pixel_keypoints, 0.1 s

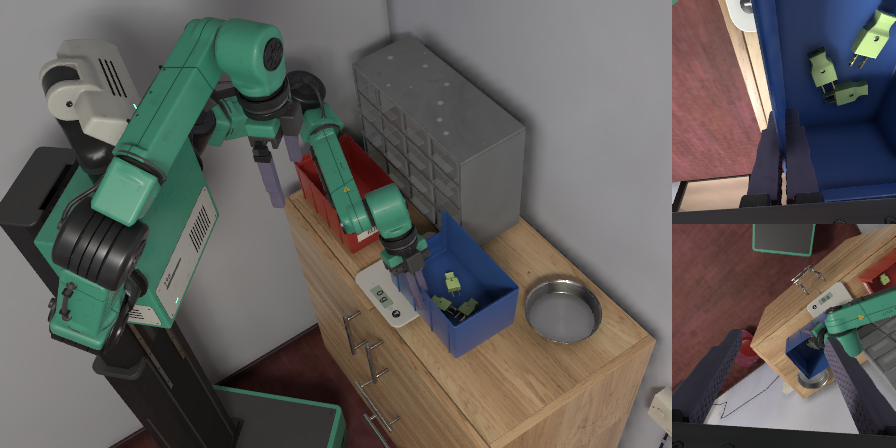R -72 -69 1088, 14 63 76, 23 -77 60, 80. L 168 150 1450, 34 80 49, 85 -48 21, 3. Camera 1356, -14 -63 -76

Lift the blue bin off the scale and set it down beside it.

R432337500439466500458391500 L580571478602640478595646479
